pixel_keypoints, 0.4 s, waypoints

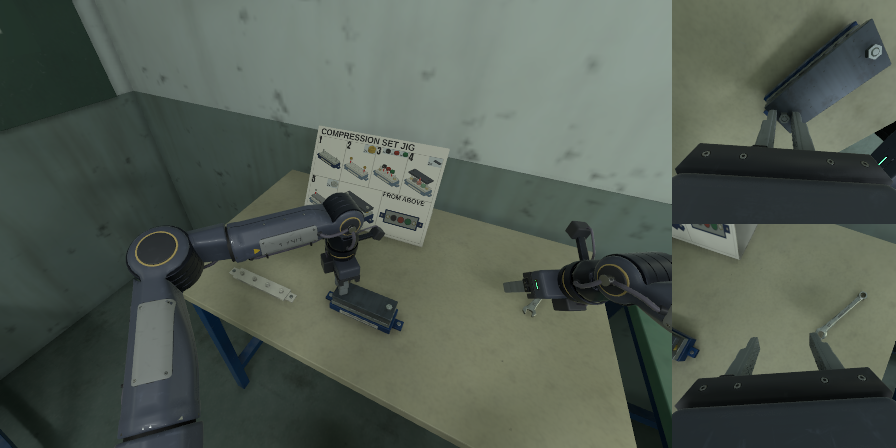R 397 130 600, -2 26 97, 100 -3 3, 68. L 13 151 711, 0 76 65, 31 62 -72, 20. Base. Camera 646, 0 -76 -65

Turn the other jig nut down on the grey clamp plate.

R737586500 L505539500512592514497587486 B500500500
